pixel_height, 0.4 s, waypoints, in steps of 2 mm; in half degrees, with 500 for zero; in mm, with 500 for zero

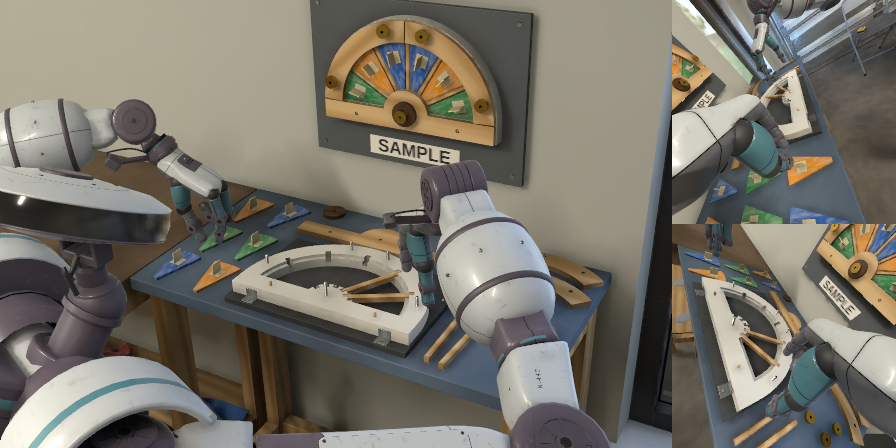R 103 814 1289, 0 100 1, -18 -1 98, 77, tips 21 4 155, 28 116 157, 7 85 146. L -281 818 1486, 10 100 -3, -94 10 31, 4, tips 21 -41 153, 24 -76 155, 9 -54 93. Camera 1755, -2 48 88, 100 5 0

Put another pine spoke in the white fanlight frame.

R418277470500500500542t501483497i506514497m502546509 Lt500500500i500500500m500500500
